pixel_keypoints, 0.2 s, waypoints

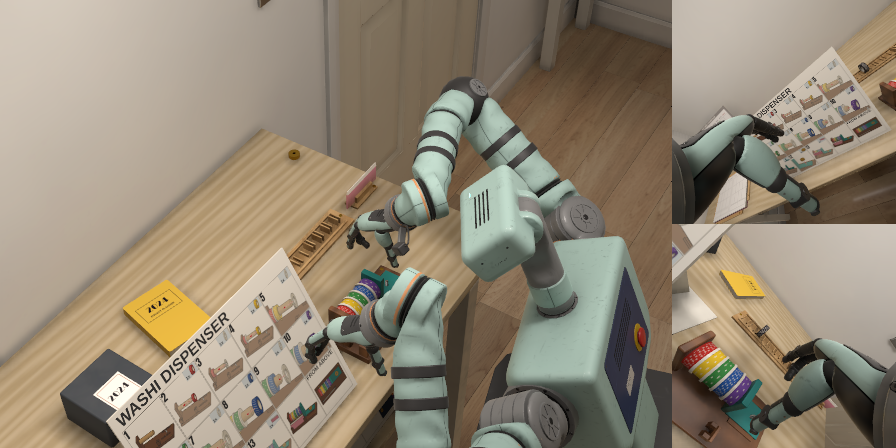R 66 51 1922, 4 69 73, -83 -38 40, 65, tips 13 -7 104, 18 84 105, 4 57 99. L 18 198 1538, 2 71 70, 95 22 -24, 81, tips 13 10 103, 18 -89 104, 3 -90 105. Base. Camera 1533, -1 -71 -70

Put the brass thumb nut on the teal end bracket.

R534471500559557498512524502t500497498i502505499m502532506 L510621500 B500501500
